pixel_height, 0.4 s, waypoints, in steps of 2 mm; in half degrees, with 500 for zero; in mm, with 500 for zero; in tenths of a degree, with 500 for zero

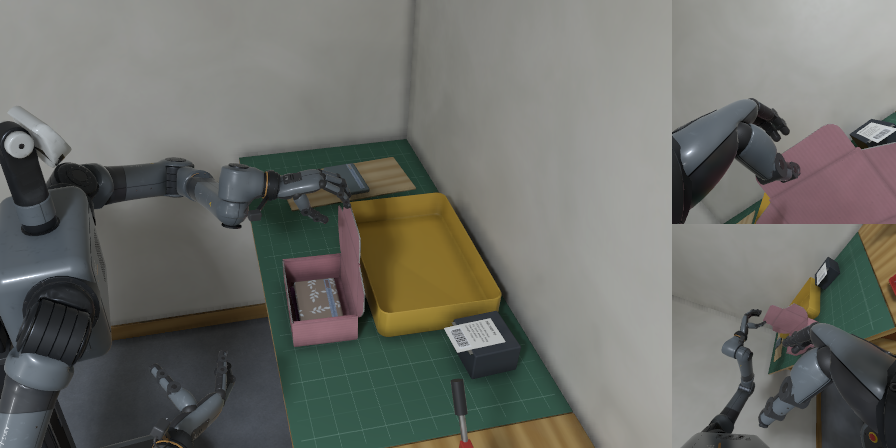R -255 877 778, -40 -16 90, 85 29 43, 96, tips 17 -13 122, 29 106 123, 6 107 125, -18 107 121. L -9 845 1198, 63 77 10, -76 64 -12, 46, tips 17 -15 124, 26 -78 125, 6 -78 125, -15 -77 121. Base. Camera 1912, 0 59 80, 100 0 0

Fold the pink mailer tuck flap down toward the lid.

R190365518t500500500i500500500m500500500r500500500 L348217519500501500486t500492500i500507500m500505500r500505500 B500500500
